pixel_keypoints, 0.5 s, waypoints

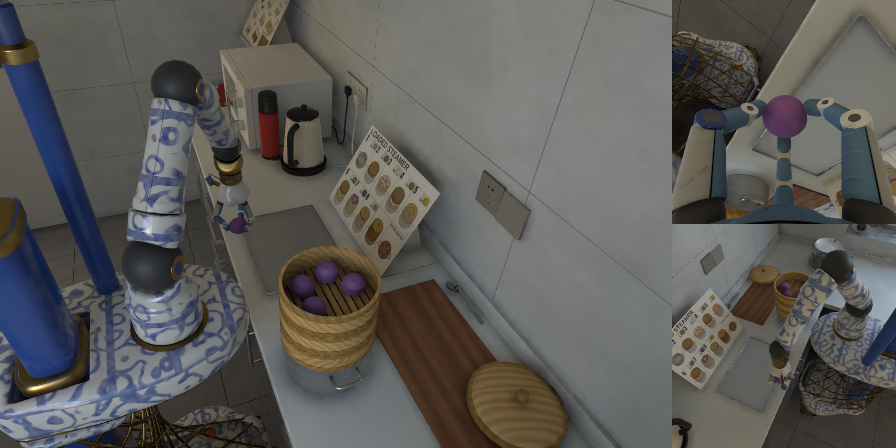R -284 0 1367, -1 79 61, 90 -26 36, 47, tips 0 -31 146, 28 17 146, -27 16 146. Base. Camera 968, 3 -78 -62

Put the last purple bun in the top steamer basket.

R413422387409488387427477391t500506498i494496498m504498499 B500500500
